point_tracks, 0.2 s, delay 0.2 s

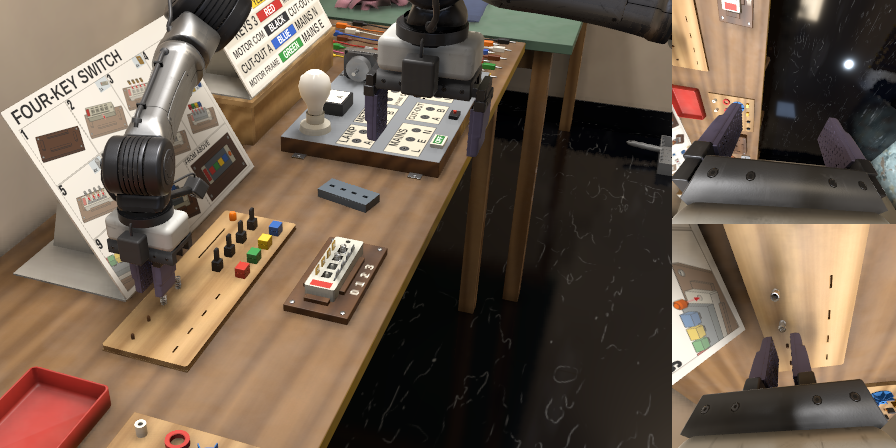R -241 75 1146, 0 85 53, 94 18 -29, 18. L 93 -96 886, 0 85 53, 94 18 -29, 94. Base. Camera 1528, 0 -85 -53
0: (143.7, 201.8, 1.082)
1: (141.6, 276.3, 1.151)
2: (166.9, 282.1, 1.140)
10: (431.9, 16.4, 0.823)
11: (479.4, 138.4, 0.870)
12: (372.3, 121.7, 0.903)
base: (0.000, 0.000, 0.000)

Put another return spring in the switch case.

0: (145.8, 213.0, 1.091)
1: (143.6, 286.2, 1.160)
2: (168.7, 292.1, 1.149)
10: (432.0, 16.4, 0.823)
11: (479.5, 138.4, 0.870)
12: (372.4, 121.7, 0.903)
